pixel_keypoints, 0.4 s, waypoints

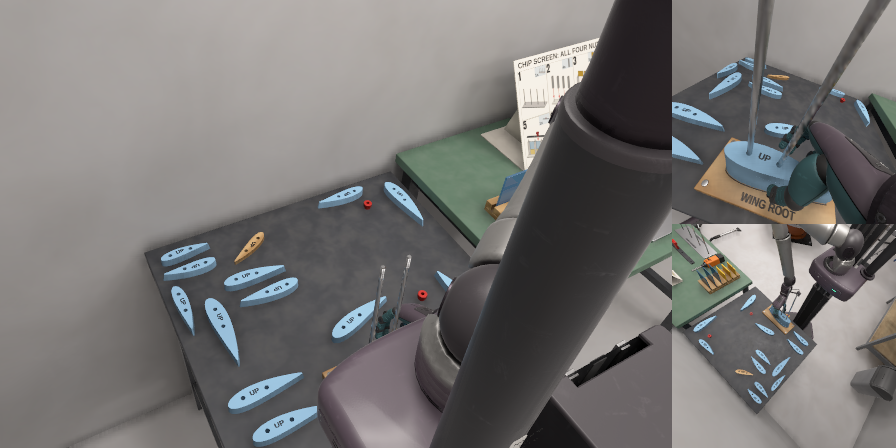R 110 242 1099, -35 76 55, -43 -65 62, 54, tips 15 12 124, 24 82 125, 6 82 125, -10 40 61, -22 40 55. Base. Camera 1041, 4 -71 -71

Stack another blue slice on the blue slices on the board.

R591607496573691498555649495t500501500i500499500m500500500r500500503l501499503 B500500500
